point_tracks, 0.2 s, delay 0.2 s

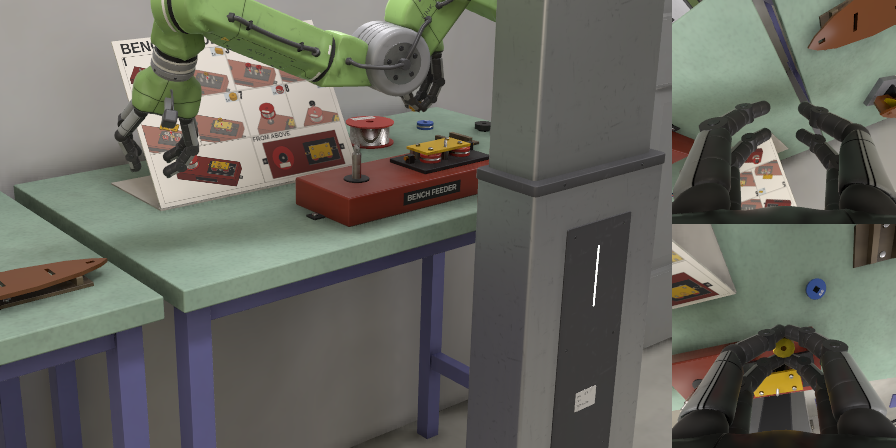R 149 -226 1968, 0 95 32, 90 -14 42, 0, tips 19 -4 147, 18 6 147, -18 5 146, -18 -6 146. L -261 -94 1510, -28 76 59, -95 -14 -26, 30, tips 18 23 146, 18 -23 146, -18 -23 147, -18 23 147. Base. Camera 569, 0 -94 -33
0: (416.7, 36.5, 1.929)
1: (410.4, 101.8, 1.964)
2: (419.7, 100.8, 1.972)
3: (0.019, -0.004, 0.147)
4: (0.018, 0.006, 0.147)
5: (-0.018, 0.005, 0.146)
6: (-0.018, -0.006, 0.146)
10: (167.2, 87.1, 1.440)
11: (134.3, 154.6, 1.504)
12: (169.4, 160.2, 1.517)
13: (0.018, 0.023, 0.146)
14: (0.018, -0.023, 0.146)
15: (-0.018, -0.023, 0.147)
16: (-0.018, 0.023, 0.147)
base: (0.000, 0.000, 0.000)

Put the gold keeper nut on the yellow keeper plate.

0: (415.5, 36.7, 1.931)
1: (409.3, 101.9, 1.966)
2: (418.6, 100.9, 1.974)
3: (0.019, 0.006, 0.142)
4: (0.018, -0.009, 0.140)
5: (-0.018, -0.008, 0.140)
6: (-0.018, 0.007, 0.140)
10: (166.0, 87.2, 1.442)
11: (133.3, 154.7, 1.506)
12: (168.3, 160.2, 1.519)
15: (-0.018, -0.022, 0.146)
base: (-0.025, -0.001, 0.003)
